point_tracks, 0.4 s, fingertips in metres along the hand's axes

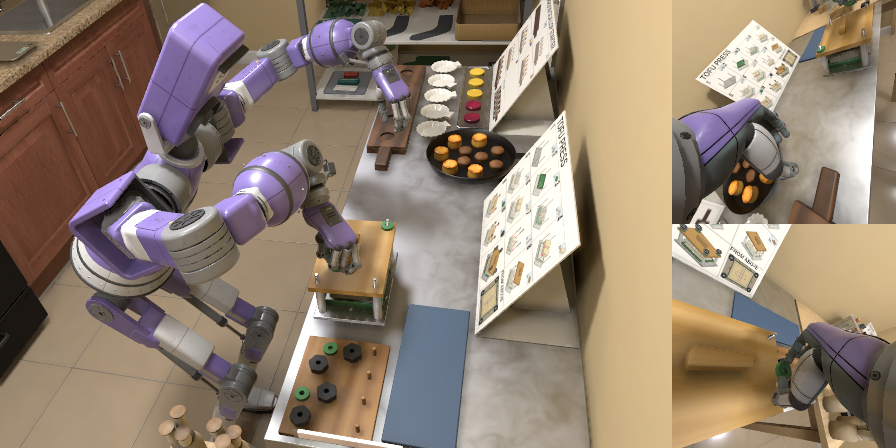R 0 89 1132, -8 86 50, 70 41 -59, 12, tips 17 27 107, 18 65 107, 6 45 66, -10 42 58. L 143 -261 1488, 10 76 65, -52 -51 68, 42, tips 15 -18 125, 23 -76 125, 6 -75 126, -10 -40 66. Base. Camera 936, -10 -75 -65
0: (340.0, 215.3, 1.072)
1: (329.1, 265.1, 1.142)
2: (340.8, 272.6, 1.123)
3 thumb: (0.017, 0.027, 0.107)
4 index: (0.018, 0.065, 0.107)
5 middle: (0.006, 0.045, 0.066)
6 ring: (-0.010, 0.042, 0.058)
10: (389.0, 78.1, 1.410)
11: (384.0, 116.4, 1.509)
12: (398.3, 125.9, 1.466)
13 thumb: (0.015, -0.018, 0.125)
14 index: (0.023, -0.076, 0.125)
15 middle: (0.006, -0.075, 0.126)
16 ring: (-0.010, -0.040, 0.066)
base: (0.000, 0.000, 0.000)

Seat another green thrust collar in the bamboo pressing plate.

0: (336.8, 181.8, 1.145)
1: (328.9, 232.2, 1.210)
2: (336.1, 235.9, 1.199)
3 thumb: (0.017, 0.030, 0.105)
4 index: (0.018, 0.061, 0.106)
5 middle: (0.006, 0.045, 0.065)
10: (388.9, 77.9, 1.411)
11: (384.0, 116.3, 1.509)
12: (398.3, 125.8, 1.466)
14 index: (0.023, -0.075, 0.125)
16 ring: (-0.010, -0.040, 0.065)
